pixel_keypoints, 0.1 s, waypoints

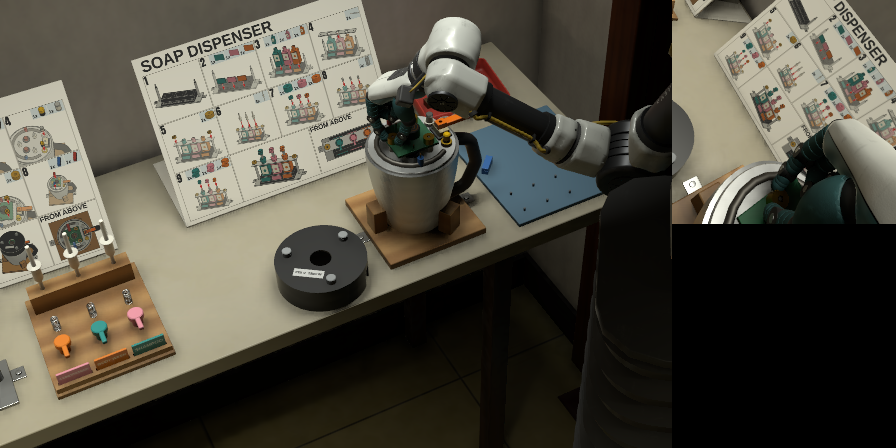R 89 -140 1778, 7 72 69, -81 -36 46, 2, tips 16 34 123, 19 59 125, 6 44 71, -10 40 62, -21 39 56. Base. Camera 2150, -7 -71 -70

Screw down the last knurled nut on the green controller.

R552275500560369500551364499t502519493i500481492m500500499r500500498l500501498 B500500500
